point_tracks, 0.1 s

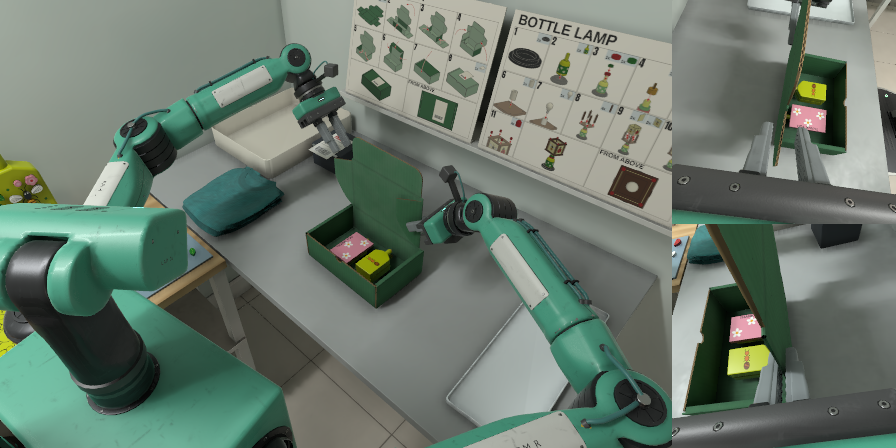R 171 2 1021, -50 9 86, 73 -49 48, 5. L 9 -184 1087, 50 86 12, -73 49 -47, 24. Base. Camera 837, -5 -74 -67
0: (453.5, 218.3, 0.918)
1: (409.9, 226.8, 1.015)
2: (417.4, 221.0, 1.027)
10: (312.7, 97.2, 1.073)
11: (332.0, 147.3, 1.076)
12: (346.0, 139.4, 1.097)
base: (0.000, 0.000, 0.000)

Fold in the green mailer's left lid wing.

0: (453.2, 218.5, 0.918)
1: (410.6, 226.3, 1.017)
2: (416.6, 221.8, 1.026)
10: (323.1, 88.4, 1.066)
11: (335.2, 141.5, 1.096)
12: (348.9, 133.8, 1.117)
